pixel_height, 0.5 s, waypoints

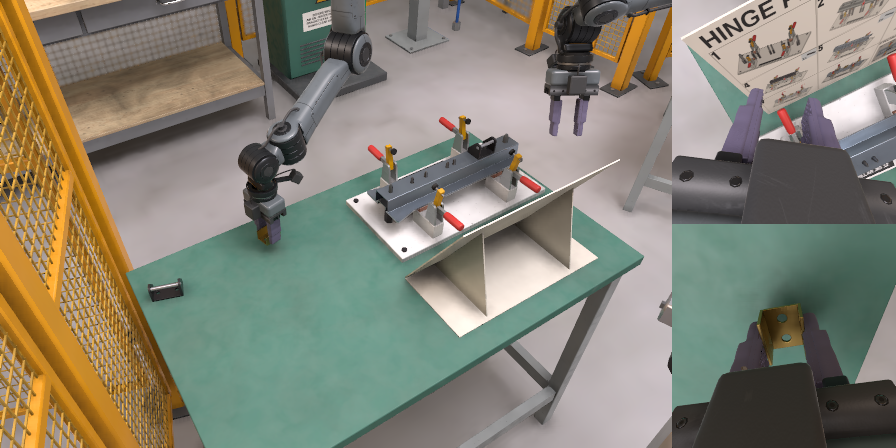R -182 939 954, 0 100 0, -70 0 71, 35. L 468 684 991, 0 92 -39, -100 4 8, 38. Base. Camera 986, -2 69 72, 100 2 0

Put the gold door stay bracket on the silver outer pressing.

R311198119500506500487 L565128302
